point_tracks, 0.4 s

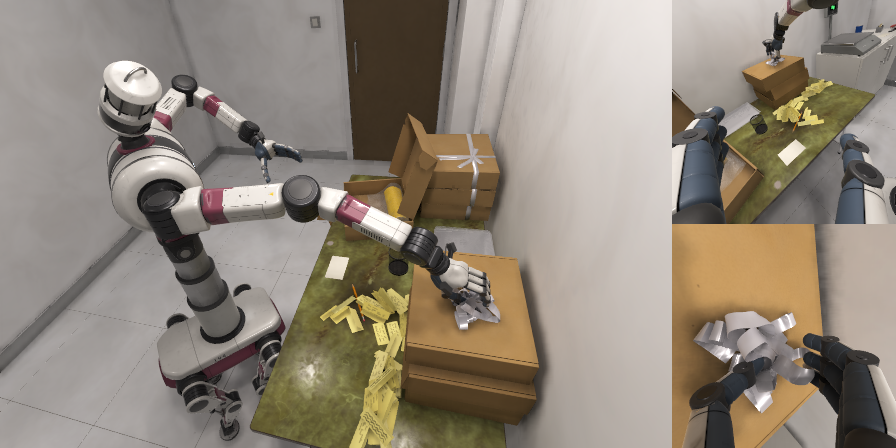R 364 195 921, 70 60 37, 66 -36 -66, 45, tips 0 -32 145, 23 30 147, 0 30 147, -23 31 147. L -204 -217 1329, 65 67 -36, -76 62 -20, 126, tips 0 76 145, 23 -74 147, 0 -74 147, -23 -74 147. Camera 1078, -9 -77 -64
0: (445.6, 271.2, 0.876)
1: (461.0, 298.8, 0.942)
2: (483.4, 293.5, 0.899)
3: (0.000, -0.032, 0.145)
4: (0.023, 0.030, 0.147)
5: (0.000, 0.030, 0.147)
6: (-0.023, 0.031, 0.147)
10: (263.9, 147.8, 1.372)
11: (266.7, 177.7, 1.314)
12: (296.7, 155.2, 1.343)
13: (0.000, 0.076, 0.145)
14: (0.023, -0.074, 0.147)
15: (0.000, -0.074, 0.147)
16: (-0.023, -0.074, 0.147)

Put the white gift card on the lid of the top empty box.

0: (444.3, 263.6, 0.859)
1: (456.9, 293.0, 0.932)
2: (486.4, 285.6, 0.876)
3: (0.000, -0.041, 0.145)
4: (0.023, 0.040, 0.147)
5: (0.000, 0.040, 0.147)
6: (-0.023, 0.040, 0.147)
10: (263.9, 147.8, 1.372)
11: (266.7, 177.7, 1.314)
12: (296.7, 155.3, 1.343)
